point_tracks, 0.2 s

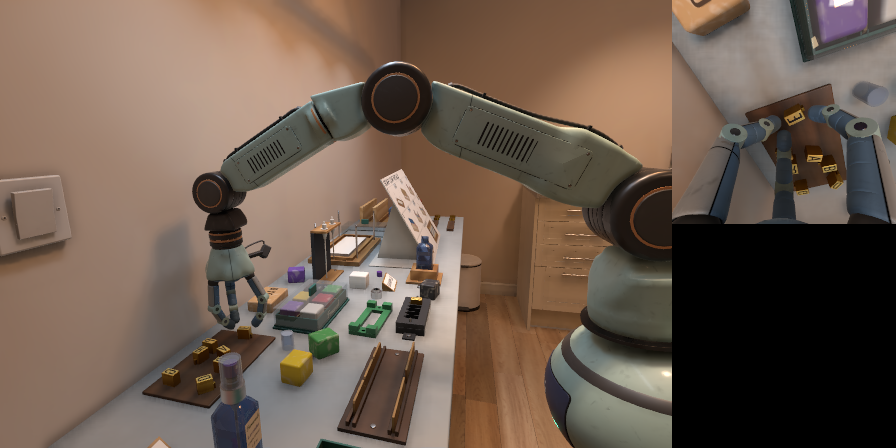R -196 185 740, 6 98 21, 37 17 -91, 26, tips 0 -13 148, 34 20 147, -10 6 147. Base. Camera 369, -4 -98 -20
0: (227.7, 259.2, 0.715)
1: (233.3, 313.4, 0.761)
2: (236.3, 323.0, 0.718)
3: (0.000, -0.013, 0.148)
4: (0.034, 0.020, 0.147)
5: (-0.010, 0.006, 0.147)
base: (0.000, 0.000, 0.000)

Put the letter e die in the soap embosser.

0: (228.2, 265.6, 0.717)
1: (233.6, 319.2, 0.763)
2: (236.8, 329.1, 0.721)
